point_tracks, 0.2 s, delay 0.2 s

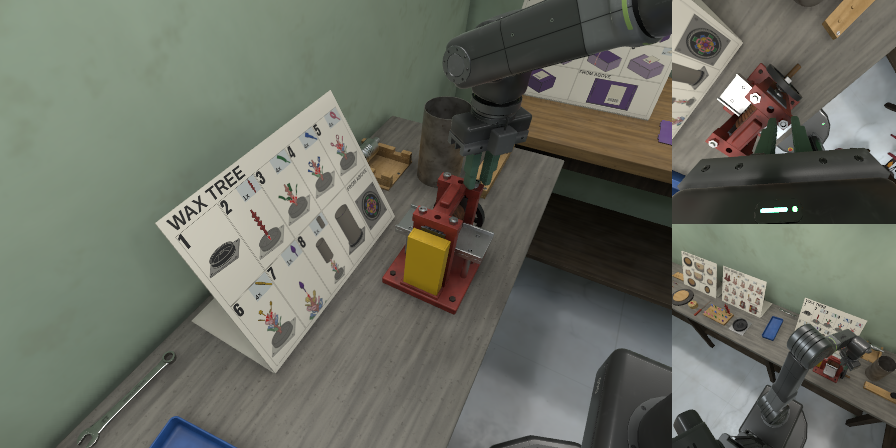R 241 -77 703, 5 72 69, 95 -24 18, 20. Camera 626, -5 -72 -69
0: (491.5, 113.9, 0.620)
1: (466.3, 180.4, 0.699)
2: (487.3, 175.1, 0.707)

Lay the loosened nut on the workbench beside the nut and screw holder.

0: (491.7, 113.6, 0.620)
1: (464.7, 174.5, 0.710)
2: (488.6, 180.0, 0.696)
